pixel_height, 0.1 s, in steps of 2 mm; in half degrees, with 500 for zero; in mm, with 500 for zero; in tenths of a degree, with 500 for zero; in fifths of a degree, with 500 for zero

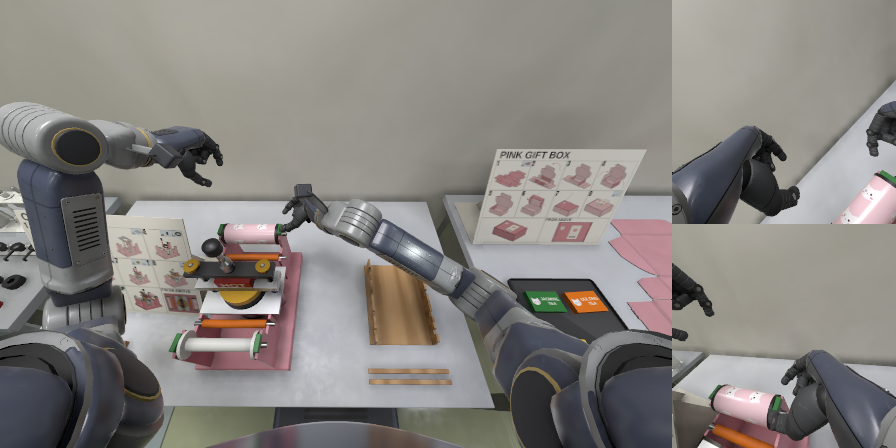R -127 436 355, -76 65 -1, 0 1 100, 25, tips 15 19 124, 15 75 126, 7 44 73, -10 42 63, -21 39 58. L -270 316 392, 7 97 25, -25 26 -93, 25, tips 15 -19 124, 15 -75 126, 6 -43 74, -10 -40 66, -21 -39 59. Base. Head 0 52. Camera 1413, 0 79 61, 100 0 0

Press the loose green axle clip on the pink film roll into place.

R282218489500500481499t500500500m500499501r500499501l500500501 L212170549t500500500i500500500m500500500r500500500l501501500 B500500500 E499500
